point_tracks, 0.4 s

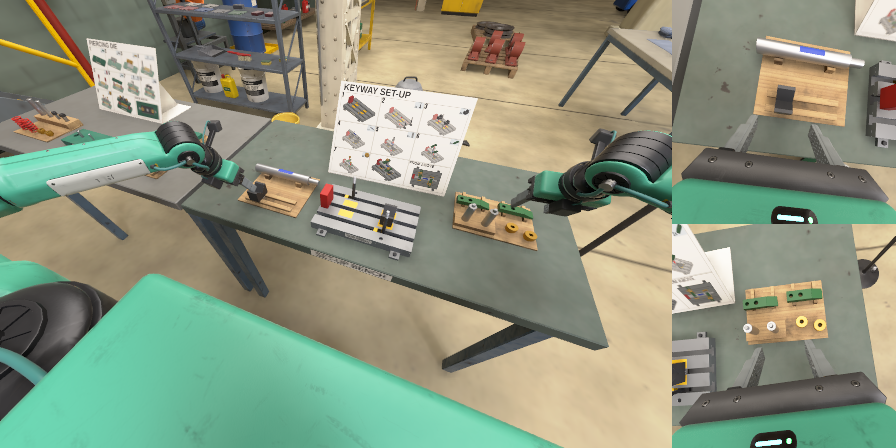R 456 -44 542, 14 21 97, 96 22 -19, 60. L -279 -116 678, 18 22 96, 93 29 -24, 75. Base. Camera 566, 0 -63 -78
0: (576.2, 185.4, 0.425)
1: (512.8, 200.6, 0.549)
2: (551.0, 207.7, 0.534)
10: (210.2, 164.1, 0.563)
11: (252.6, 187.3, 0.666)
12: (225.6, 179.0, 0.689)
base: (0.000, 0.000, 0.000)

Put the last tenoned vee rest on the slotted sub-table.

0: (576.3, 185.4, 0.425)
1: (512.8, 200.6, 0.549)
2: (551.1, 207.7, 0.534)
10: (215.2, 167.1, 0.579)
11: (252.8, 188.3, 0.686)
12: (231.8, 182.0, 0.703)
